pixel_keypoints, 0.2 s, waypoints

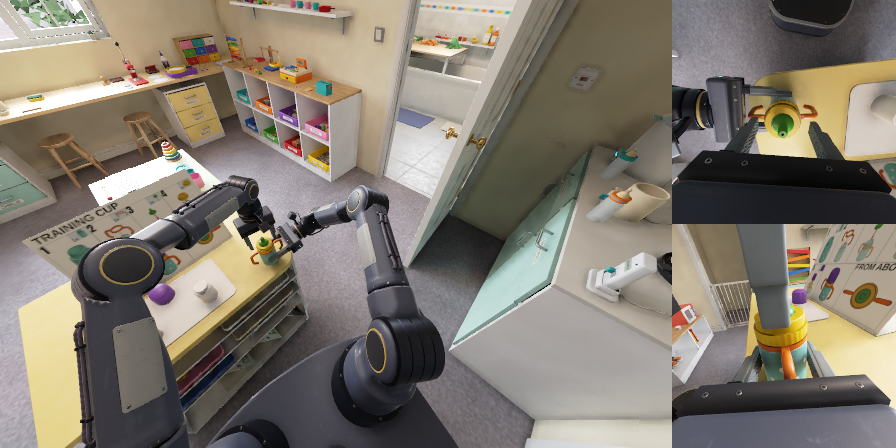R -250 104 821, -79 57 -23, -59 -61 54, 58. L -251 56 764, 0 66 75, -81 44 -39, 72. Base. Camera 731, 0 -66 -75

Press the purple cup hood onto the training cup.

R458512500436550504428531496 L405482460404532458428508471 B500500500
